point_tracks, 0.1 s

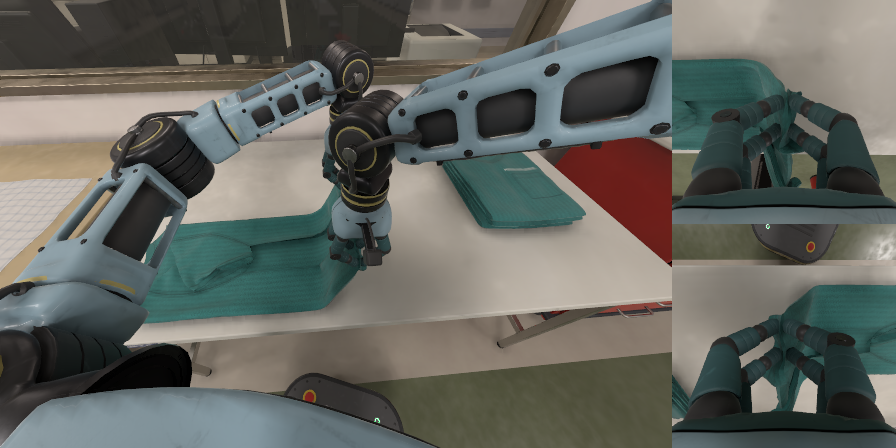R 36 51 397, 0 64 77, -100 7 -6, 0, tips 18 -10 128, 19 6 127, -19 9 128, -19 -9 128. L 18 -105 528, 0 64 77, 100 -7 5, 1, tips 19 10 128, 19 -7 127, -19 -8 128, -19 9 128. Base. Head 15 50. Camera 510, 0 -64 -77
0: (361.3, 203.7, 0.305)
1: (360.9, 251.1, 0.398)
2: (349.7, 252.0, 0.396)
3: (0.018, -0.010, 0.128)
4: (0.019, 0.006, 0.127)
5: (-0.019, 0.009, 0.128)
6: (-0.019, -0.009, 0.128)
10: (344.0, 129.5, 0.436)
11: (347.1, 178.1, 0.528)
12: (338.1, 178.7, 0.527)
13: (0.019, 0.010, 0.128)
14: (0.019, -0.007, 0.127)
15: (-0.019, -0.008, 0.128)
16: (-0.019, 0.009, 0.128)
base: (0.000, 0.000, 0.000)
head: (0.262, 0.873)

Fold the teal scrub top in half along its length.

0: (362.7, 203.7, 0.305)
1: (361.9, 251.1, 0.398)
2: (350.7, 252.0, 0.396)
3: (0.019, 0.016, 0.112)
4: (0.019, -0.029, 0.098)
5: (-0.019, -0.029, 0.097)
6: (-0.019, 0.030, 0.096)
10: (345.1, 129.5, 0.436)
11: (347.6, 178.1, 0.528)
12: (339.2, 178.6, 0.527)
13: (0.019, -0.015, 0.112)
14: (0.019, 0.029, 0.098)
15: (-0.019, 0.030, 0.097)
16: (-0.019, -0.029, 0.097)
base: (-0.001, 0.005, 0.000)
head: (0.260, 0.872)
